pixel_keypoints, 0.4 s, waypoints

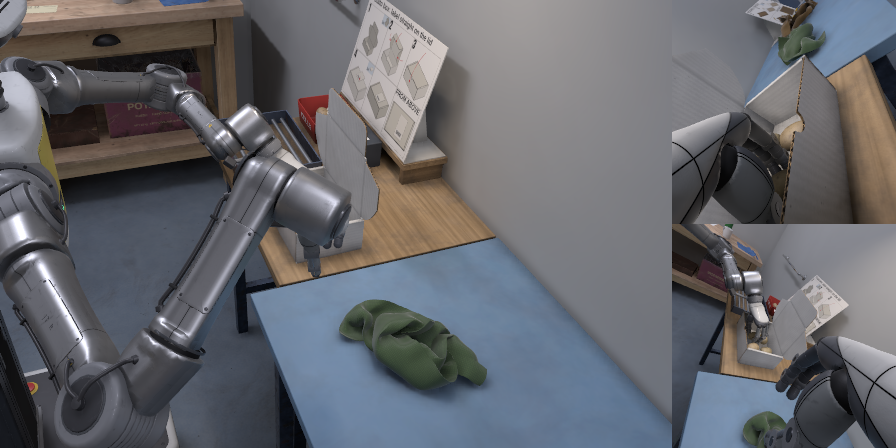R -29 47 1017, -2 71 71, 16 -70 70, 43, tips 14 21 134, 25 81 136, 6 81 135, -11 81 131. L -84 -30 1523, 18 73 66, -78 -30 55, 35, tips 14 -23 134, 25 -72 135, 7 -76 135, -11 -73 132. Base. Camera 924, 4 -80 -60

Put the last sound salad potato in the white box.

R488441539493545539490498539t500500500i500500500m500500500r500500500 L452417499454472500473483498t500501500i500499500m500499500r500499500 B500500500
